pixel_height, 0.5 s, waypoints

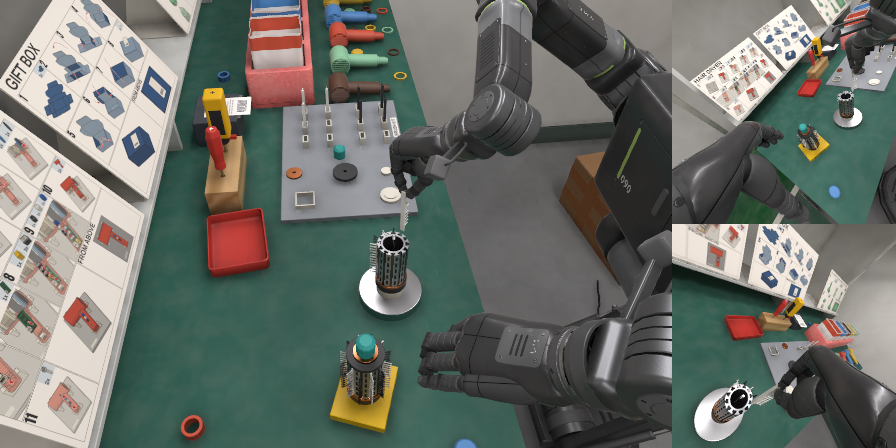R 94 585 604, -6 100 6, -72 -9 69, 0, tips 15 40 123, 16 53 125, 6 45 63, -10 43 56, -22 42 51. L 144 506 251, 8 98 16, 89 0 -45, 96, tips 15 12 123, 21 -106 124, 4 -106 125, -13 -107 122, -28 -104 102. Base. Camera 840, -3 74 67, 100 3 0

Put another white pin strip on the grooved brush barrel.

R406191249500500500500t502511496i502488495m500500500r500500500l501500500 L491371333 B500500500
